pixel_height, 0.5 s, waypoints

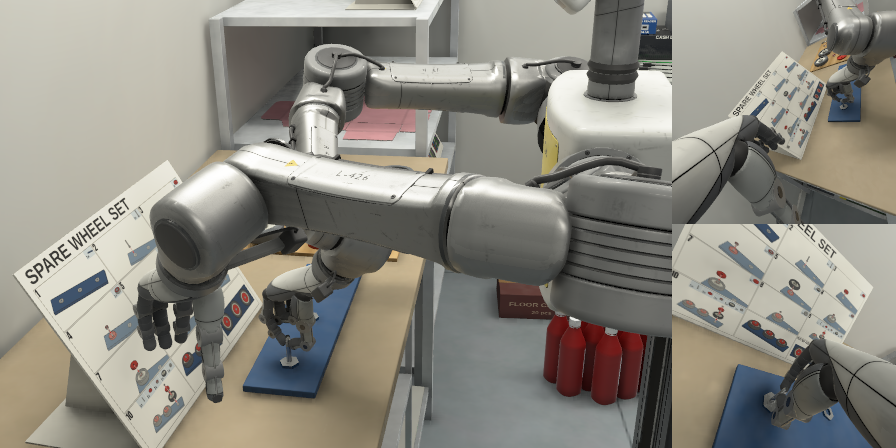R -93 659 1039, -6 100 4, -83 -7 55, 0, tips 18 41 122, 19 62 124, 7 49 68, -12 46 60. L -167 477 727, 0 100 0, 55 0 -83, 104, tips 9 10 133, 25 -112 135, 6 -113 135, -11 -113 131. Base. Camera 708, -1 41 91, 100 4 0

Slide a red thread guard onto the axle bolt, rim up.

R288336059500500500516t498487500i498512500m500499506r501499506 L195358231 B500500500
